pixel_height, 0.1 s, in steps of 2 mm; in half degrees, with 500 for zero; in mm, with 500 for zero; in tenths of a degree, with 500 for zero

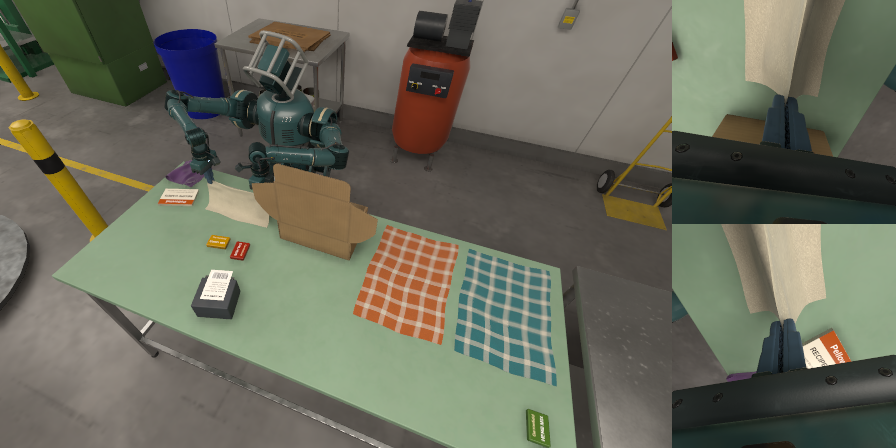R -510 922 1085, 1 100 0, -37 0 -93, 2. L -266 921 991, 0 100 0, 37 0 93, 2. Base. Camera 1857, 2 74 68, 100 -2 0

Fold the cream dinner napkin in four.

R208174482500500501498 L263190482500499500499 B500500500
